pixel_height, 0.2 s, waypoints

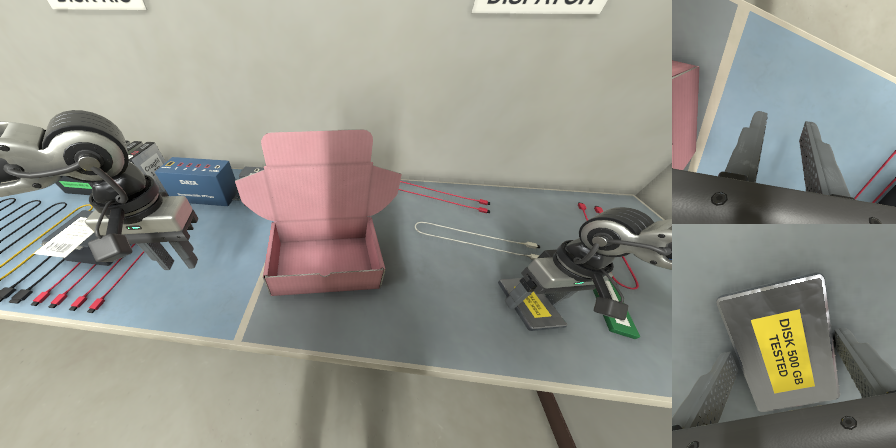R 414 467 242, 0 100 0, -100 0 -9, 85. L -268 332 245, 0 100 1, -100 0 -8, 30. Base. Head 0 45. Camera 483, 0 71 71, 100 0 0

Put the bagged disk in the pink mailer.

R532299016500500500494 L178260150
